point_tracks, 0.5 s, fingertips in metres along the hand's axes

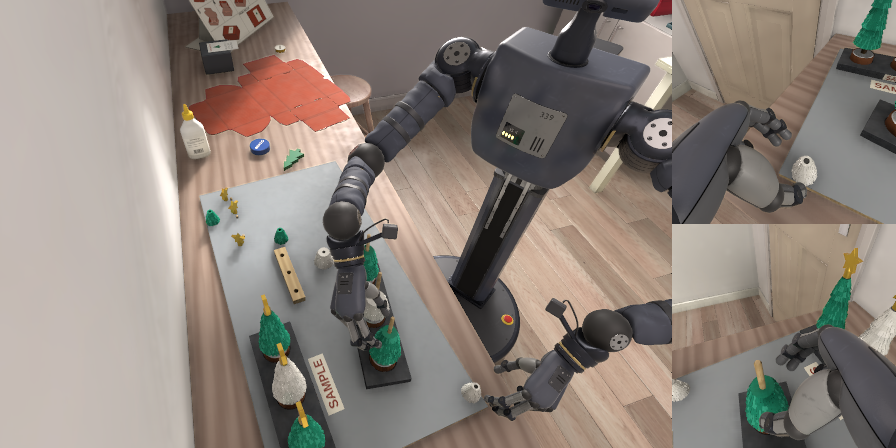R 82 203 779, 51 71 48, -39 69 -61, 57, tips 15 7 124, 24 79 126, 6 80 125, -10 40 65, -21 39 58. L 317 317 785, -53 35 77, 42 -68 60, 53, tips 15 -13 125, 24 -81 126, 7 -81 126, -10 -40 66, -21 -39 60. Base. Camera 883, 1 -66 -75
0: (346.4, 287.7, 0.721)
1: (383.5, 310.6, 0.802)
2: (370.5, 344.1, 0.755)
3 thumb: (0.015, 0.007, 0.124)
4 index: (0.024, 0.079, 0.126)
5 middle: (0.006, 0.080, 0.125)
6 ring: (-0.010, 0.040, 0.065)
7 little: (-0.021, 0.039, 0.058)
10: (554.1, 381.1, 0.693)
11: (499.4, 367.5, 0.807)
12: (492.6, 401.5, 0.764)
13 thumb: (0.015, -0.013, 0.125)
14 index: (0.024, -0.081, 0.126)
15 middle: (0.007, -0.081, 0.126)
16 ring: (-0.010, -0.040, 0.066)
17 little: (-0.021, -0.039, 0.060)
base: (0.000, 0.000, 0.000)

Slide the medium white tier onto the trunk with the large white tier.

0: (315.8, 248.8, 0.794)
1: (353.3, 271.8, 0.877)
2: (338.3, 303.3, 0.826)
4 index: (0.024, 0.086, 0.126)
5 middle: (0.006, 0.086, 0.125)
6 ring: (-0.010, 0.040, 0.066)
7 little: (-0.021, 0.039, 0.060)
10: (553.1, 384.5, 0.699)
11: (498.0, 371.0, 0.812)
12: (492.4, 405.5, 0.768)
17 little: (-0.022, -0.039, 0.060)
